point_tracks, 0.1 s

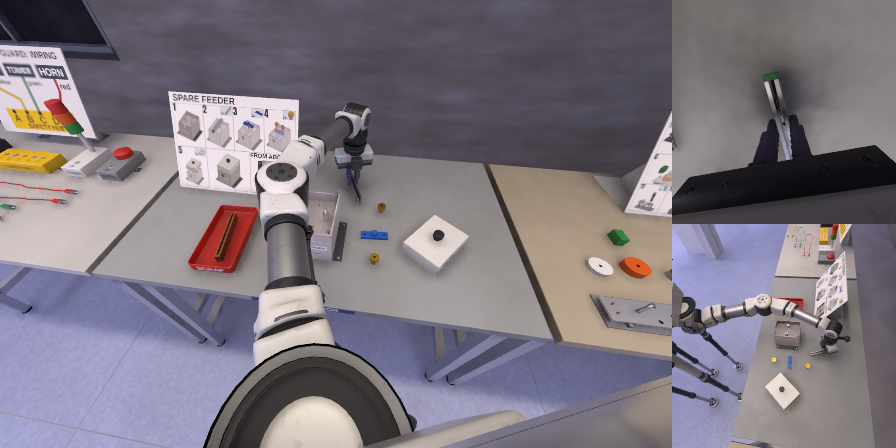R 56 -148 853, 0 65 76, 98 -16 13, 16. Base. Camera 581, 0 -66 -75
0: (353.2, 149.0, 0.762)
1: (346.4, 180.5, 0.851)
2: (356.4, 179.0, 0.856)
base: (0.000, 0.000, 0.000)

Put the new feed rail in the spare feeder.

0: (351.1, 140.3, 0.723)
1: (346.1, 173.5, 0.815)
2: (354.2, 173.6, 0.813)
